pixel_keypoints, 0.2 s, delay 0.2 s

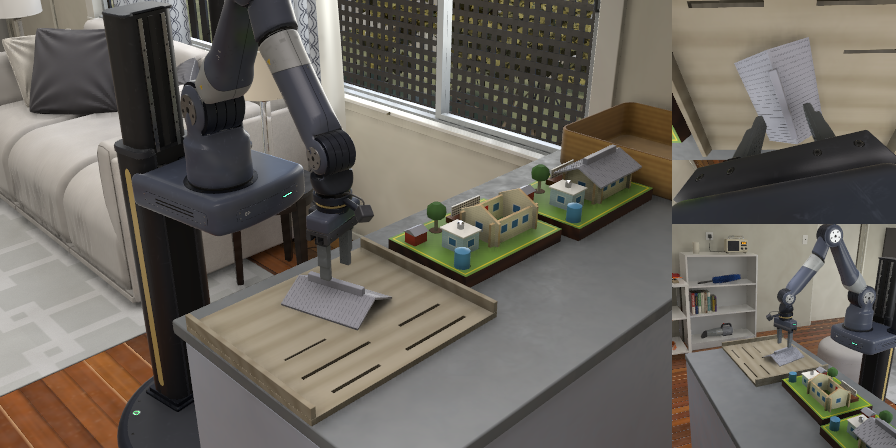R 0 77 1490, 4 89 45, -54 40 -74, 56. Base. Camera 822, -3 -89 -44

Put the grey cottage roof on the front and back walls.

R495478501509552500487579500 B500500500
